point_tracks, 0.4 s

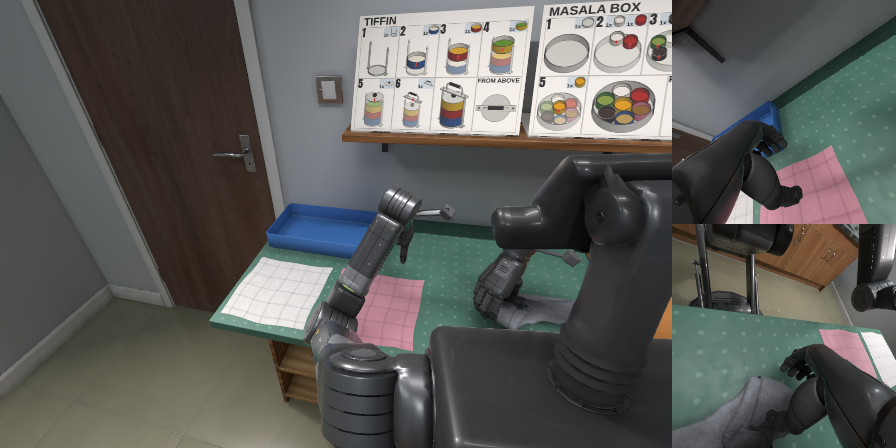R 408 204 869, 22 75 62, -80 50 -33, 60, tips 15 9 124, 21 84 126, 4 84 126, -12 85 122, -27 87 109. L 175 66 924, 7 83 55, -14 56 -82, 60, tips 15 -9 124, 21 -84 126, 4 -84 125, -12 -85 122, -28 -87 109. Base. Camera 1509, -7 -83 -55
0: (504.8, 273.8, 0.794)
1: (511.3, 296.8, 0.882)
2: (490.2, 315.7, 0.856)
3: (0.015, 0.009, 0.124)
4: (0.021, 0.084, 0.126)
5: (0.004, 0.084, 0.126)
6: (-0.012, 0.085, 0.122)
7: (-0.027, 0.087, 0.109)
10: (403.7, 209.1, 0.858)
11: (402.2, 258.0, 0.892)
12: (401.6, 239.1, 0.957)
13: (0.015, -0.009, 0.124)
14: (0.021, -0.084, 0.126)
15: (0.004, -0.084, 0.125)
16: (-0.012, -0.085, 0.122)
17: (-0.028, -0.087, 0.109)
base: (0.000, 0.000, 0.000)

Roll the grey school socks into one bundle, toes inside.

0: (503.4, 283.8, 0.812)
1: (508.6, 304.7, 0.902)
2: (489.7, 324.7, 0.872)
5: (0.004, 0.085, 0.126)
7: (-0.028, 0.086, 0.109)
10: (403.7, 209.1, 0.858)
11: (402.2, 258.0, 0.892)
12: (401.6, 239.2, 0.958)
14: (0.021, -0.085, 0.126)
15: (0.004, -0.084, 0.126)
